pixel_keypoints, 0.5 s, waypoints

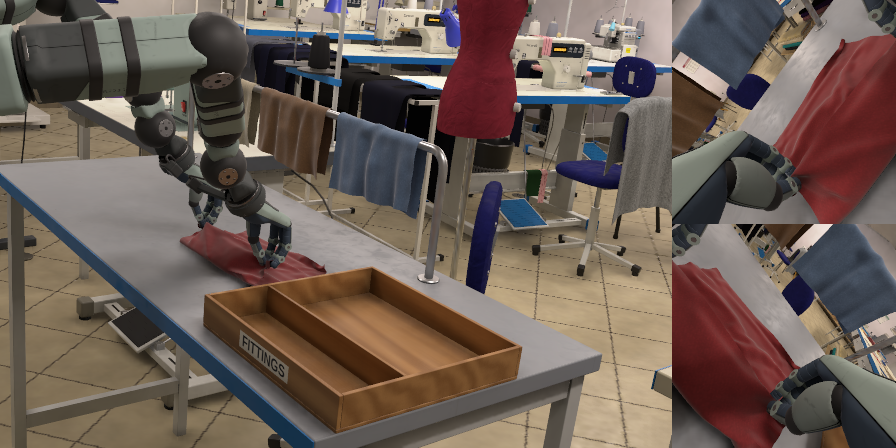R -118 58 1441, -7 94 32, 75 -16 64, 0, tips 13 36 103, 18 46 105, 4 45 104, -11 41 102. L -242 -3 1596, -10 95 29, -84 8 -54, 0, tips 13 -36 103, 17 -46 105, 4 -45 104, -10 -41 102. Base. Camera 1354, 9 -95 -30

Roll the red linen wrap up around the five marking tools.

R438450505429554504440550506t500506498i499494498m500499500r500500500 L379404507t501493498i499506498m500501499r500500500 B500500500
